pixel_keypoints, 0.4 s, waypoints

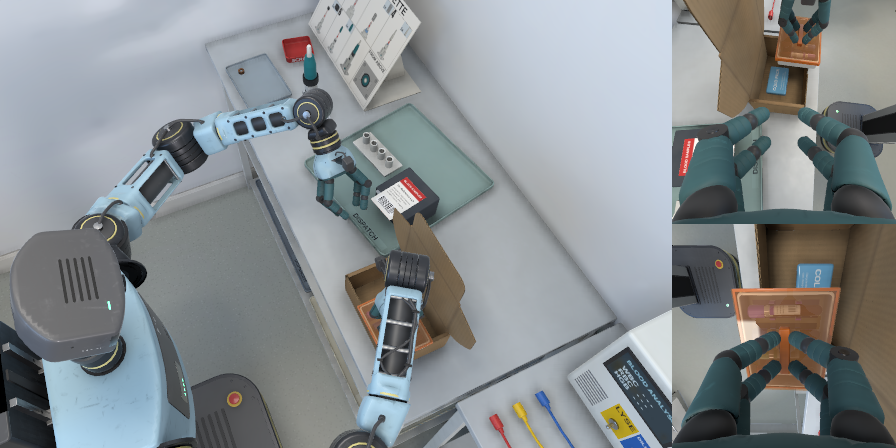R 118 195 1079, 0 52 85, 91 -35 22, 7, tips 19 -11 131, 19 12 131, -19 12 130, -19 -11 131. L 29 -36 1127, 33 86 38, -86 45 -26, 29, tips 19 22 131, 19 -23 131, -19 -23 131, -19 24 131. Base. Camera 1174, 0 -51 -86

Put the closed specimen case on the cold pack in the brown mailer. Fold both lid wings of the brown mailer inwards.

R571559541561600538569595536t500508497i500487494m500488495r500512495 L494396500504479501521467500t500500500i500501500m500501500r500498500 B500500500
